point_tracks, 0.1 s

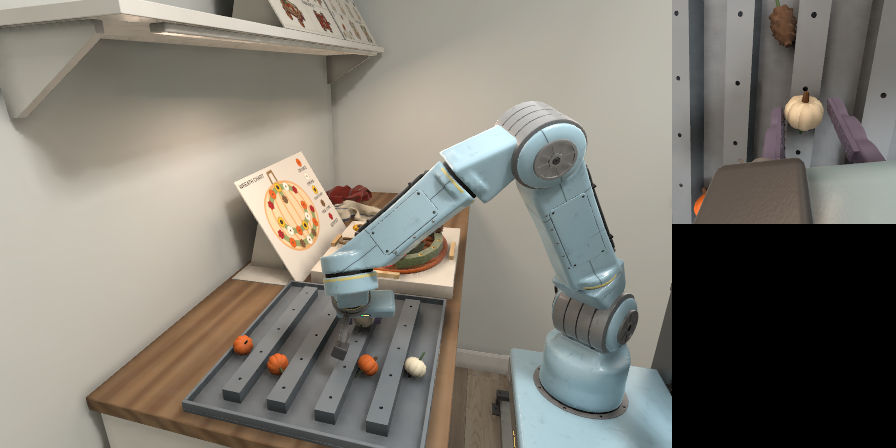R 32 186 825, 6 56 82, 100 -3 -5, 44. Base. Camera 1363, -4 -94 -34
0: (349.6, 291.2, 0.726)
1: (335.3, 317.9, 0.827)
2: (367.8, 317.4, 0.823)
base: (0.000, 0.000, 0.000)

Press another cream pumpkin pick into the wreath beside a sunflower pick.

0: (348.5, 275.0, 0.751)
1: (335.6, 316.1, 0.831)
2: (367.8, 316.6, 0.825)
